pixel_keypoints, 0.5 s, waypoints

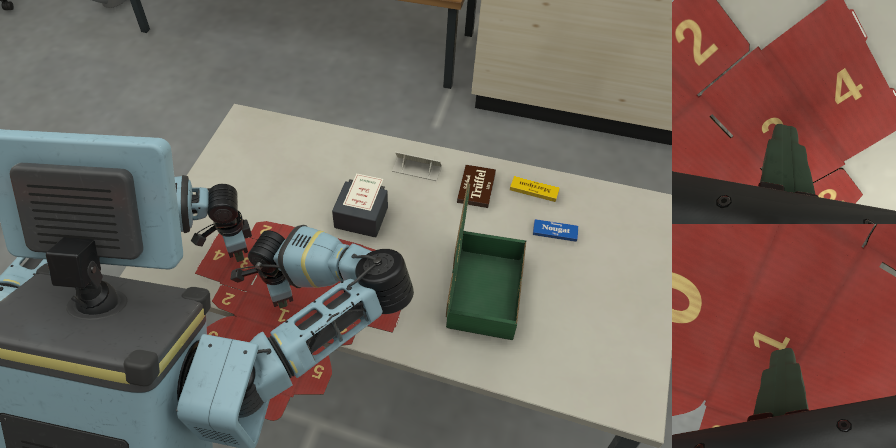R -130 188 1653, 8 62 78, -31 -73 61, 0. L -248 82 1754, 7 62 78, -33 -72 61, 0. Base. Camera 1445, -7 -62 -78

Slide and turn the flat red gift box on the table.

R440582512449627512446617512 L396511511404549510406557510 B500500500
